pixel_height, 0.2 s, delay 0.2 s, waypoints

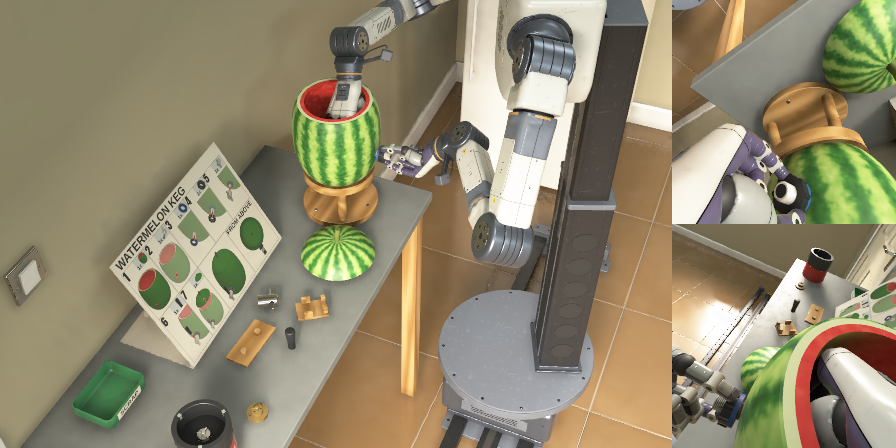R -3 1363 1656, 29 95 -8, -46 7 -89, 0, tips 16 38 124, 16 54 126, 6 45 63, -10 43 56, -22 41 51. L 54 1400 1628, -92 0 40, -8 -98 -19, 19, tips 14 -23 124, 14 -70 125, 7 -45 63, -10 -43 56, -22 -42 50. Base. Camera 1593, -3 70 71, 100 5 0

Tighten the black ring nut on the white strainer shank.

R361136231500500500501t501513496i502489496m500500500r500500500l501499501 L386156193500500500509t500507500i500492500m500500501r500500501l501501501 B500500500
